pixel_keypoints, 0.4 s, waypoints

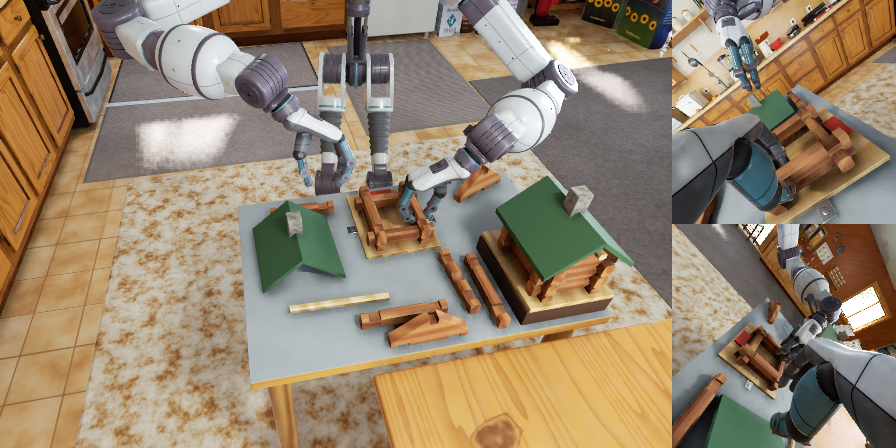R -29 -106 1040, 4 91 41, 99 -9 9, 46, tips 21 25 153, 30 91 155, 5 91 155. L 205 -30 1128, -9 75 65, 98 -5 20, 22, tips 22 -37 153, 29 -79 154, 5 -79 154. Base. Camera 823, 0 -72 -69

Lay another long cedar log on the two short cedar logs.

R465370458446450456479450465t500499500i500500500m500500500 L594414491592474493572475491t500508501i500491500m500491500 B500500500
